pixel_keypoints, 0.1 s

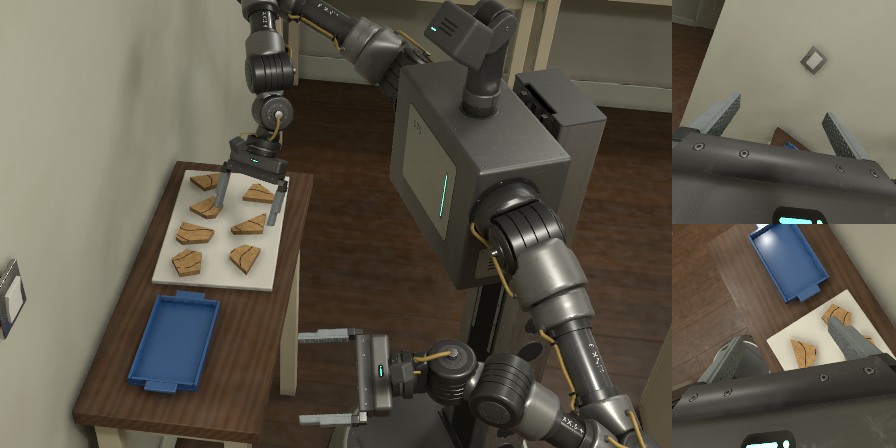R -185 -27 1784, -28 95 15, -91 -31 27, 110. L -42 224 1271, -100 4 0, -4 -91 42, 110. Camera 1325, 4 -76 -64

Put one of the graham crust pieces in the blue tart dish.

R424404535432500538386464549 L552723500
